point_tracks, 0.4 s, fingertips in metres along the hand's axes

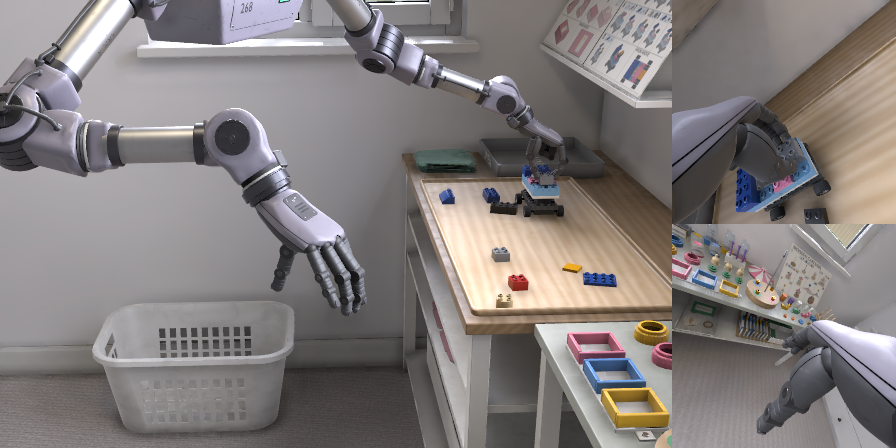R -25 87 1172, 1 94 34, 89 15 -44, 96, tips 15 -12 123, 26 105 124, 5 106 125, -16 106 122, -40 102 103. L 500 -120 2146, 4 94 34, -100 4 2, 25, tips 15 -27 124, 22 -67 125, 5 -67 125, -12 -43 55, -28 -40 51. Base. Camera 732, -1 -94 -34
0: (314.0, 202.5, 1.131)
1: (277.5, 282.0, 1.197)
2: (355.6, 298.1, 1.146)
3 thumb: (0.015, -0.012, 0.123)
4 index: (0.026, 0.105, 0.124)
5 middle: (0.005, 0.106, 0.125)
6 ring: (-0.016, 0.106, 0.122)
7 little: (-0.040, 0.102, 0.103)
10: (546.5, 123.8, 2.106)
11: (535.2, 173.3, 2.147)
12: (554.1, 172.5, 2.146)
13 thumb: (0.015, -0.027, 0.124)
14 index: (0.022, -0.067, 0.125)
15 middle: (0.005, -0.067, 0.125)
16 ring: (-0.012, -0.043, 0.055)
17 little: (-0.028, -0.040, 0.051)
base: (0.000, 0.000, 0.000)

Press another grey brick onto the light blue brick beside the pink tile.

10: (546.2, 125.4, 2.109)
11: (538.0, 174.7, 2.150)
12: (550.7, 174.2, 2.150)
13 thumb: (0.021, -0.065, 0.107)
14 index: (0.020, -0.047, 0.118)
15 middle: (0.005, -0.046, 0.116)
